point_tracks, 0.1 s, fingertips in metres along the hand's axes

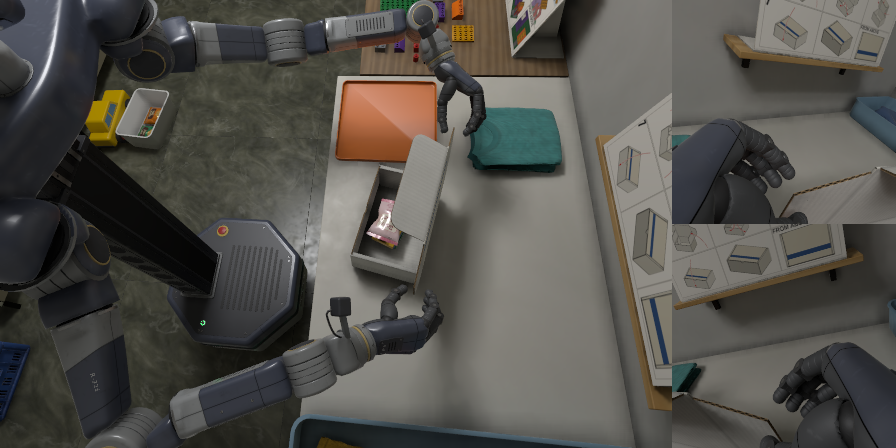R 143 127 700, 36 -48 80, 93 23 -28, 30, tips 15 24 124, 21 69 126, 4 69 125, -12 70 121, -27 72 109. L 257 -205 833, -13 96 24, -94 -19 27, 30, tips 15 -24 124, 21 -69 125, 4 -70 126, -12 -70 122, -27 -72 109. Base. Camera 901, -8 -39 -92
0: (398.8, 341.7, 0.604)
1: (400.7, 289.6, 0.707)
2: (428.2, 297.6, 0.693)
3 thumb: (0.015, 0.024, 0.124)
4 index: (0.021, 0.069, 0.126)
5 middle: (0.004, 0.069, 0.125)
6 ring: (-0.012, 0.070, 0.121)
7 little: (-0.027, 0.072, 0.109)
10: (466.9, 67.9, 0.805)
11: (443.2, 125.7, 0.840)
12: (467.3, 128.6, 0.826)
13 thumb: (0.015, -0.024, 0.124)
14 index: (0.021, -0.069, 0.125)
15 middle: (0.004, -0.070, 0.126)
16 ring: (-0.012, -0.070, 0.122)
17 little: (-0.027, -0.072, 0.109)
base: (0.000, 0.000, 0.000)

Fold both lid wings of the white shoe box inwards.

0: (403.2, 330.3, 0.611)
1: (402.7, 280.2, 0.715)
2: (430.0, 287.4, 0.701)
4 index: (0.021, 0.070, 0.126)
10: (466.5, 75.2, 0.798)
11: (441.1, 132.5, 0.835)
12: (465.1, 136.3, 0.821)
15 middle: (0.004, -0.069, 0.126)
